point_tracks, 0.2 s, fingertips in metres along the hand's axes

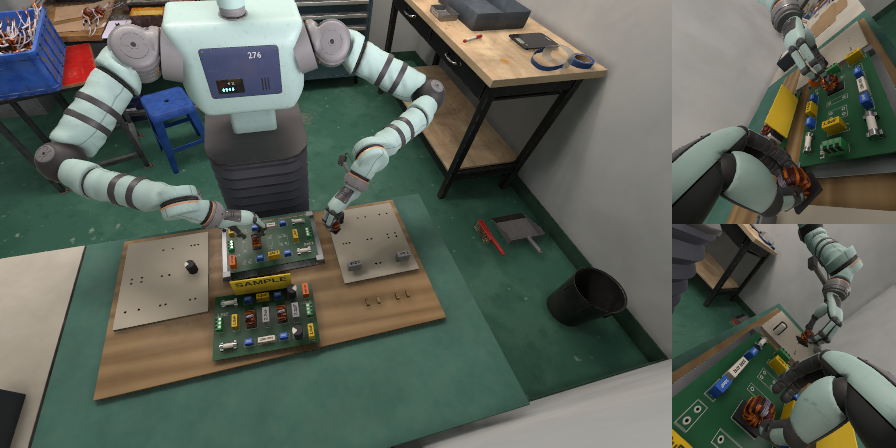R -221 26 803, 9 57 81, 98 -21 4, 28, tips 12 19 104, 21 59 106, 6 59 106. L -7 -2 823, -13 68 72, 59 -53 61, 12, tips 12 -28 104, 20 -53 105, 6 -53 105. Base. Camera 757, 5 -60 -80
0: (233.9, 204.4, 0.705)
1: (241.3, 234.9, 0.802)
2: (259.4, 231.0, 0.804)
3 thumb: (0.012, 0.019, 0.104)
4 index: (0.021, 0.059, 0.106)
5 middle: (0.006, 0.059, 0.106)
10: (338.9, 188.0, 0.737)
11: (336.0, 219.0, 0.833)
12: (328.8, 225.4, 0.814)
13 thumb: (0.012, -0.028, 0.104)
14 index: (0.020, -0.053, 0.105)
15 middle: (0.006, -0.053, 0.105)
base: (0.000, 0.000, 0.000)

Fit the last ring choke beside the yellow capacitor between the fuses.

0: (220.6, 202.6, 0.688)
1: (228.3, 233.5, 0.786)
2: (248.4, 232.7, 0.782)
3 thumb: (0.012, 0.017, 0.104)
4 index: (0.021, 0.061, 0.106)
5 middle: (0.005, 0.062, 0.106)
10: (315.7, 190.3, 0.728)
11: (313.4, 222.0, 0.822)
12: (307.1, 224.6, 0.812)
13 thumb: (0.014, -0.037, 0.101)
14 index: (0.020, -0.049, 0.104)
15 middle: (0.005, -0.048, 0.103)
